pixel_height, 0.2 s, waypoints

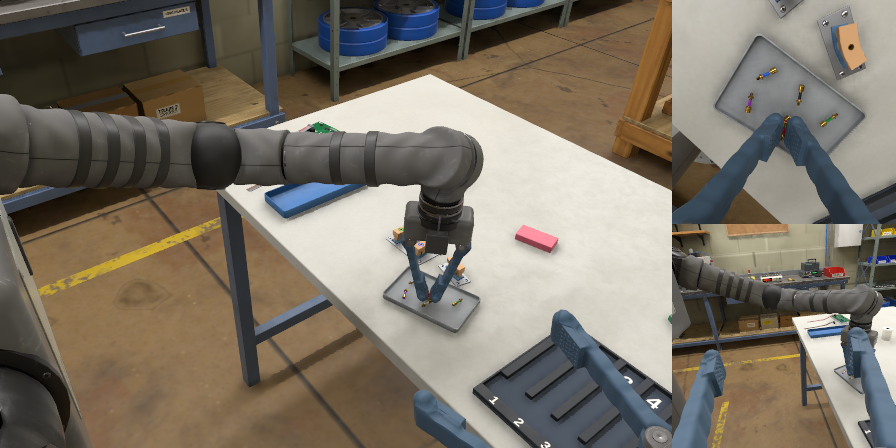R 129 378 307, -49 7 87, 86 -9 50, 124. L 154 686 717, 0 100 0, 99 0 -17, 3. Camera 720, 0 61 79, 100 0 0

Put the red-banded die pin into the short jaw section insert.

R499369342500500500500 L412281035499524500502
